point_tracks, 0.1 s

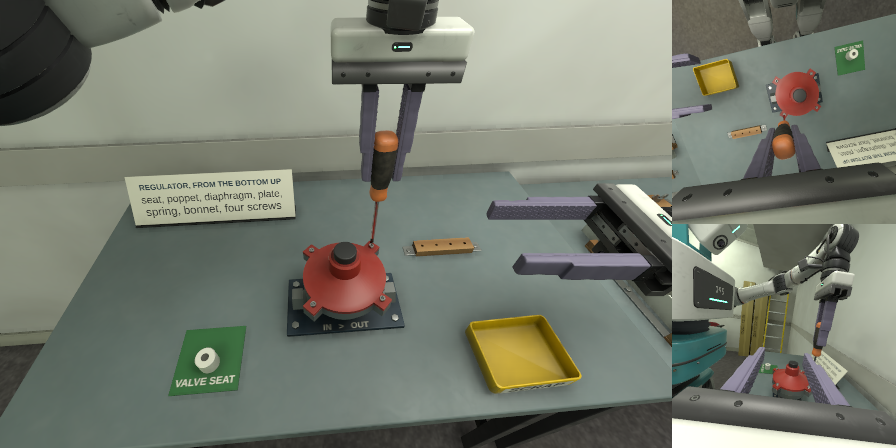R 201 12 334, -100 0 0, 0 -72 69, 70. L 61 -73 395, 0 70 72, -100 1 -1, 29. Base. Head 0 46. Camera 488, 0 -70 -72
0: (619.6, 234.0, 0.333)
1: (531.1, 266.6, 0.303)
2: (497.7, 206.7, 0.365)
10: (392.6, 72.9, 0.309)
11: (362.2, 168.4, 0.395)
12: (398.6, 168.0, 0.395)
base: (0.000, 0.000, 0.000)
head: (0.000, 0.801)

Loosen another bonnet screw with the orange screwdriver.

0: (619.4, 234.3, 0.334)
1: (531.0, 266.7, 0.303)
2: (497.8, 206.8, 0.365)
10: (393.5, 75.3, 0.310)
11: (373.4, 167.9, 0.399)
12: (387.5, 171.9, 0.393)
head: (-0.003, 0.800)
